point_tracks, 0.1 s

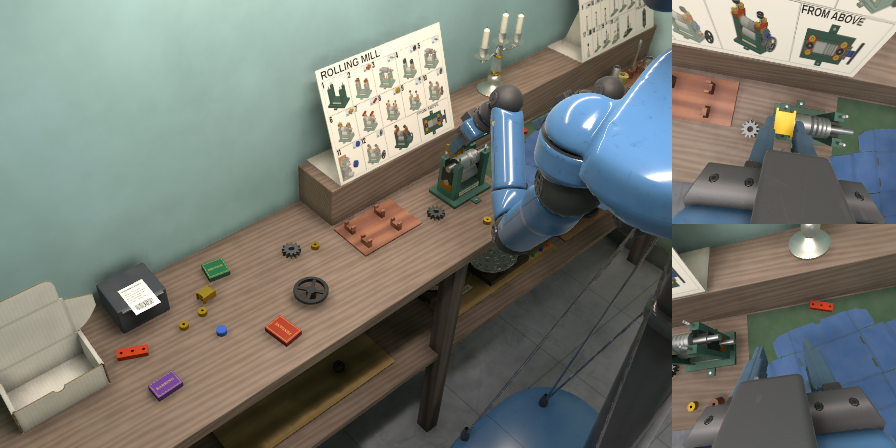R 577 -286 1897, -44 19 88, 77 -42 48, 50. L 320 -204 1785, -34 37 87, 78 -41 48, 26. Base. Camera 1224, 1 -74 -67
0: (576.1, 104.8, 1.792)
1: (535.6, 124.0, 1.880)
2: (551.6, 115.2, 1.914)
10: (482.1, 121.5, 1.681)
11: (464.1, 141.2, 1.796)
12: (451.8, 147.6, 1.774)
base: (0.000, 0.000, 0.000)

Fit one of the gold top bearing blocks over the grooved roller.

0: (576.1, 104.8, 1.791)
1: (535.5, 124.0, 1.880)
2: (551.5, 115.2, 1.913)
10: (482.4, 121.5, 1.684)
11: (460.8, 142.7, 1.793)
12: (455.5, 145.6, 1.783)
